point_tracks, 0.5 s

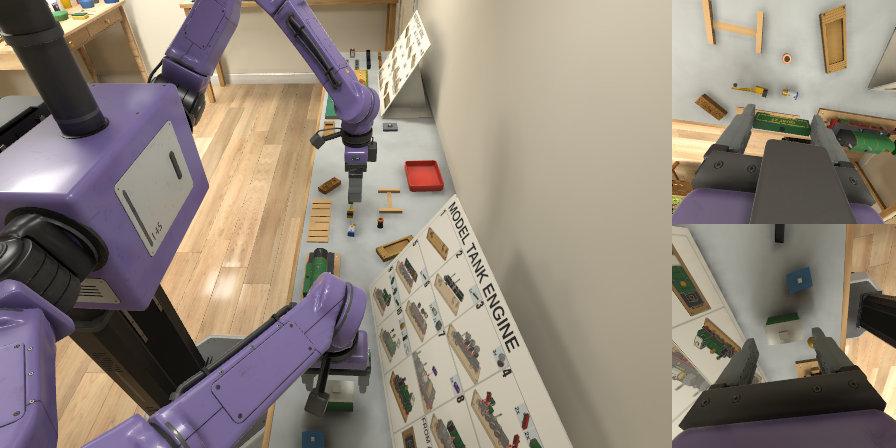R 0 258 616, 3 72 69, -100 -1 5, 76. L 48 -93 910, 3 73 68, -6 68 -73, 79. Base. Camera 701, -3 -72 -69
0: (333.0, 343.3, 0.533)
1: (364.5, 381.0, 0.614)
2: (306.3, 378.8, 0.619)
10: (355.4, 141.1, 0.829)
11: (354.4, 197.6, 0.874)
12: (355.2, 173.0, 0.946)
base: (0.000, 0.000, 0.000)

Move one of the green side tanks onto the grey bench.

0: (333.0, 343.3, 0.533)
1: (364.5, 381.1, 0.613)
2: (306.2, 378.9, 0.619)
10: (366.2, 116.0, 0.931)
11: (365.1, 166.4, 0.981)
12: (364.8, 148.0, 1.046)
